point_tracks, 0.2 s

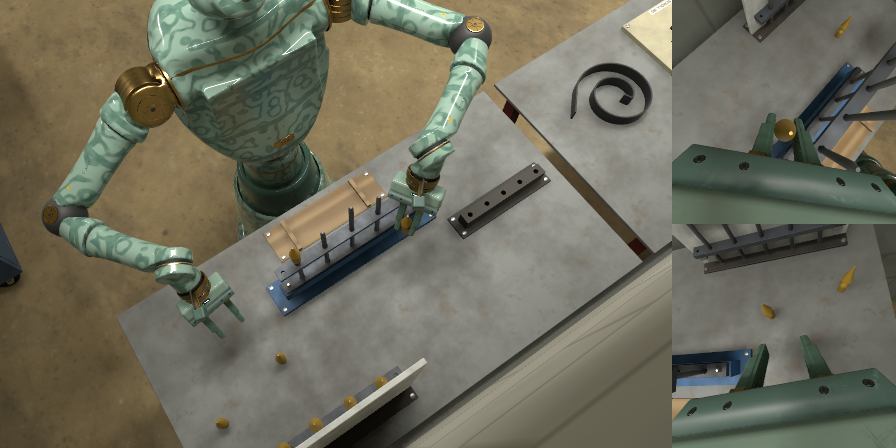R -240 226 1270, 42 68 60, -76 63 -18, 45. L 156 6 1264, -17 75 64, -90 -39 21, 23. Base. Camera 1394, -4 -37 -93
0: (197.9, 291.3, 1.198)
1: (239.6, 314.0, 1.276)
2: (217.0, 332.9, 1.265)
10: (419.0, 183.2, 1.187)
11: (395.8, 221.9, 1.269)
12: (413.6, 229.4, 1.260)
base: (0.000, 0.000, 0.000)

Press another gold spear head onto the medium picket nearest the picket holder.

0: (196.6, 310.5, 1.200)
1: (235.2, 336.1, 1.277)
2: (209.3, 352.0, 1.268)
10: (407.6, 163.6, 1.157)
11: (390.1, 206.8, 1.236)
12: (398.7, 210.0, 1.233)
